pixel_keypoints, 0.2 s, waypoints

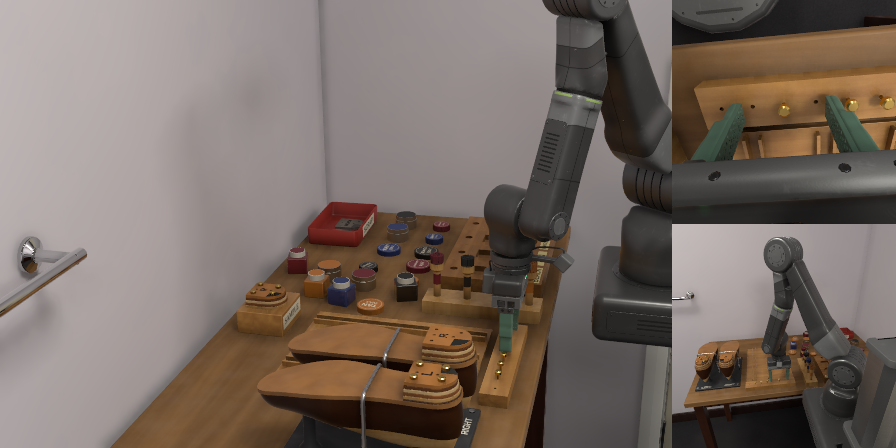R 295 187 1586, 3 94 35, -30 34 -89, 72. Base. Camera 783, -4 -94 -35

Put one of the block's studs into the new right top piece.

R673565500672651489669672511
